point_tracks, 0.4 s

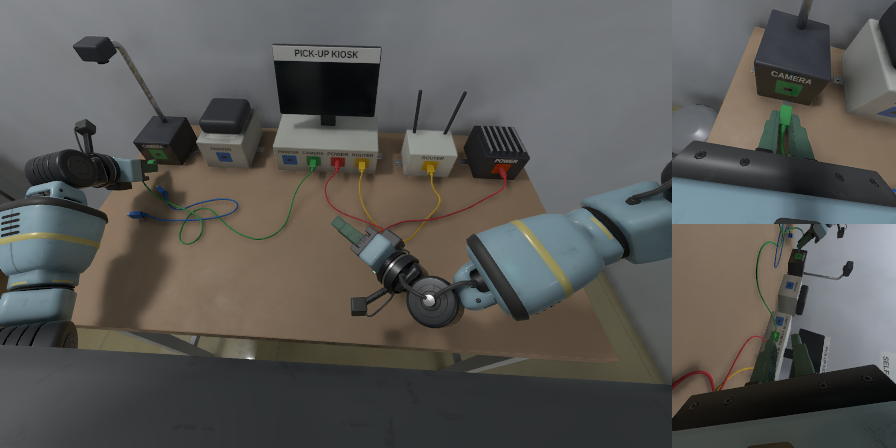R 12 6 502, -63 -51 58, -40 -42 -81, 22. L -478 -144 676, 4 -25 97, 100 6 -3, 15. Base. Head 3 55. Camera 516, 0 -57 -82
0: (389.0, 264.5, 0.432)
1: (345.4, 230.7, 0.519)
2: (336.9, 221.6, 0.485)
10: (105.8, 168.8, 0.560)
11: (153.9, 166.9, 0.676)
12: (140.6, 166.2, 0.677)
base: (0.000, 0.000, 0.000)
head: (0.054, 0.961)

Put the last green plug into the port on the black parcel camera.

0: (389.0, 264.5, 0.432)
1: (345.4, 230.7, 0.519)
2: (337.0, 221.6, 0.485)
10: (106.8, 166.8, 0.563)
11: (151.7, 165.0, 0.679)
12: (144.0, 164.6, 0.680)
